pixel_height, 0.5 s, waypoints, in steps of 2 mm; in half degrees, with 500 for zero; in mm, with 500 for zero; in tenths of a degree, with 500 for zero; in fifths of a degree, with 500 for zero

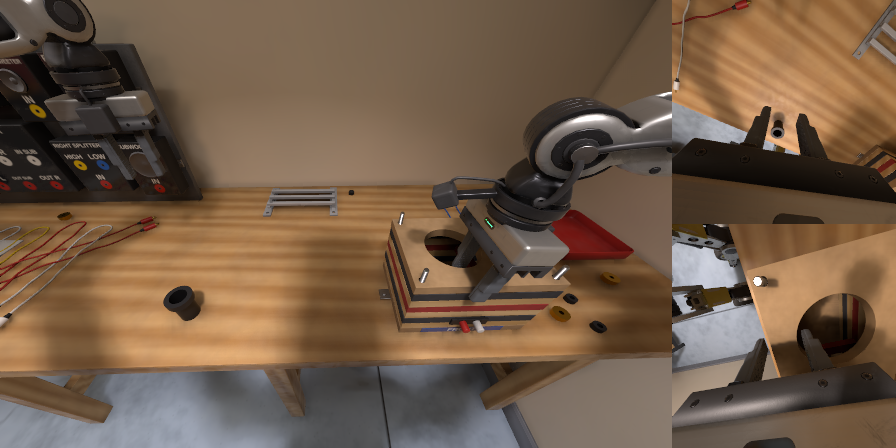R 203 281 208, -5 100 0, -3 0 100, 49. L -351 188 376, 0 100 0, 96 0 30, 37. Base. Head 0 40. Camera 1304, 0 64 77, 100 0 0

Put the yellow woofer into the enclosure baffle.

R496234536499516499491 L142169558500501500500
